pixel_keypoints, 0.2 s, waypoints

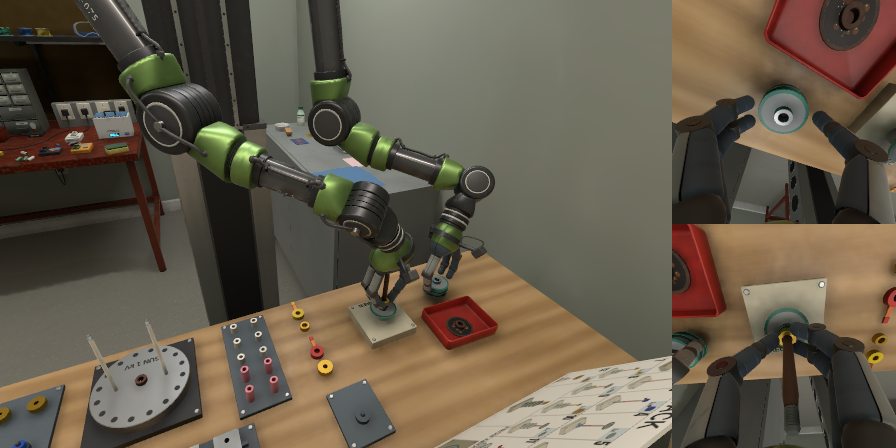R 106 155 698, -3 86 51, -91 19 -37, 11, tips 0 -14 146, 12 15 146, -12 15 147. L 244 131 796, -3 86 51, -71 34 -61, 64, tips 0 41 146, 12 -40 147, -12 -39 146. Base. Camera 561, 3 -86 -51

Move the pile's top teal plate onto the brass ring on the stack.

R554542505552608501544612507t500509496i500492497m500493498 L609519502589595499608570505t500500500i500501500m500500500 B500500500
